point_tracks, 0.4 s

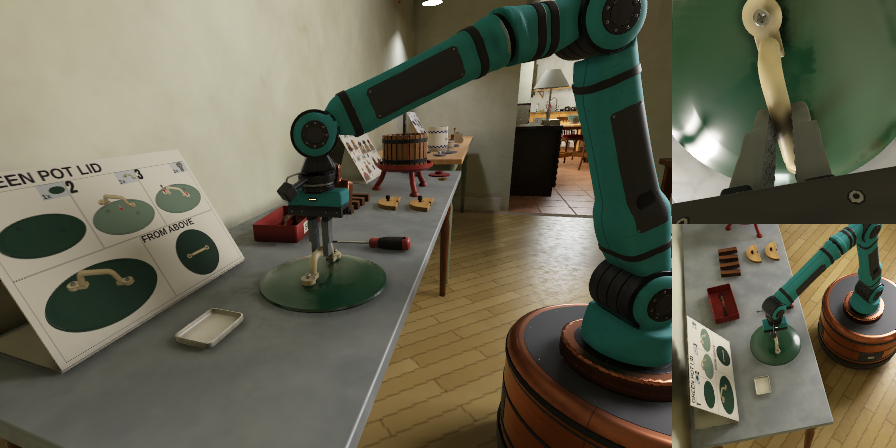R -29 50 718, 5 96 28, -93 -6 37, 13. Camera 319, -5 -96 -28
0: (316.5, 188.7, 0.684)
1: (328.4, 248.7, 0.712)
2: (313.0, 247.3, 0.724)

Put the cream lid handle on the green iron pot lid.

0: (316.5, 189.1, 0.684)
1: (335.7, 249.7, 0.706)
2: (306.1, 247.1, 0.730)
